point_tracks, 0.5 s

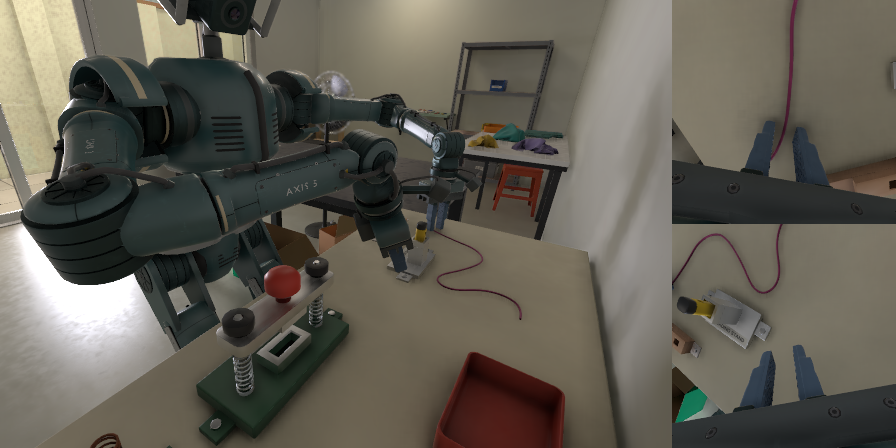R 105 58 559, 31 69 65, 14 64 -75, 22. L 263 3 868, -3 92 39, -90 14 -41, 22. Base. Camera 356, 3 -92 -40
0: (381.0, 205.9, 0.481)
1: (392.9, 248.4, 0.575)
2: (399.8, 266.1, 0.543)
10: (441.4, 180.0, 0.820)
11: (428.0, 225.1, 0.859)
12: (440.3, 222.8, 0.876)
base: (0.000, 0.000, 0.000)

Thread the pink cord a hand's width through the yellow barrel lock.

0: (381.0, 205.9, 0.481)
1: (392.9, 248.5, 0.575)
2: (399.8, 266.1, 0.543)
10: (440.5, 183.2, 0.824)
11: (427.1, 227.9, 0.863)
12: (439.4, 225.6, 0.880)
